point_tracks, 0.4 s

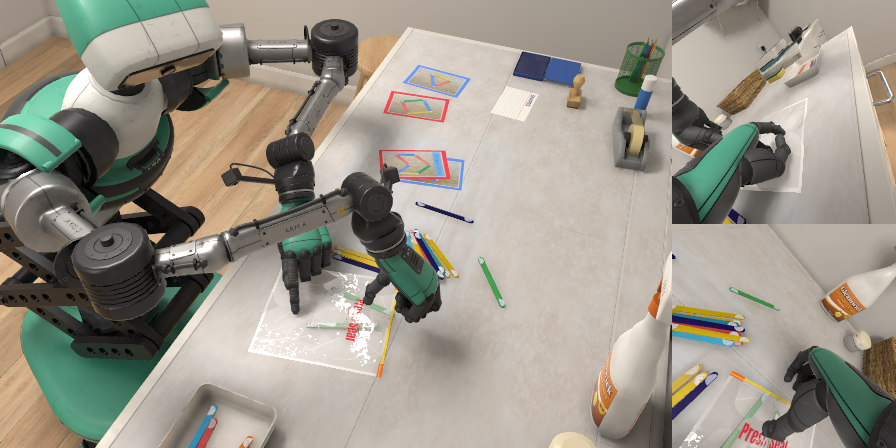R 96 131 1030, -24 72 65, 93 36 -6, 40, tips 15 -1 124, 18 65 108, 7 44 74, -10 40 66, -22 39 60. L -63 101 1112, 3 88 48, -21 -47 86, 0, tips 32 -78 94, 29 -110 121, 6 -40 64, -10 -38 58, -22 -38 55. Camera 821, 2 -74 -68
0: (422.6, 254.6, 0.952)
1: (379.3, 301.2, 1.032)
2: (415.8, 315.5, 1.029)
3: (0.015, -0.001, 0.124)
4: (0.018, 0.065, 0.108)
5: (0.007, 0.044, 0.074)
6: (-0.010, 0.040, 0.066)
7: (-0.022, 0.039, 0.060)
10: (292.7, 220.5, 1.054)
11: (295.8, 280.9, 1.120)
12: (297.7, 287.5, 1.103)
13: (0.032, -0.078, 0.094)
14: (0.029, -0.110, 0.121)
15: (0.006, -0.040, 0.064)
16: (-0.010, -0.038, 0.058)
17: (-0.022, -0.038, 0.055)

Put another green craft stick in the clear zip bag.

0: (458.2, 221.4, 0.956)
1: (424.7, 276.3, 1.035)
2: (451.3, 281.6, 1.035)
3: (0.016, 0.019, 0.106)
4: (0.017, 0.064, 0.108)
5: (0.007, 0.044, 0.073)
6: (-0.010, 0.041, 0.065)
7: (-0.021, 0.039, 0.059)
10: (292.5, 221.5, 1.054)
11: (295.5, 281.4, 1.121)
12: (297.5, 288.1, 1.104)
14: (0.028, -0.107, 0.122)
15: (0.005, -0.041, 0.064)
17: (-0.022, -0.038, 0.056)
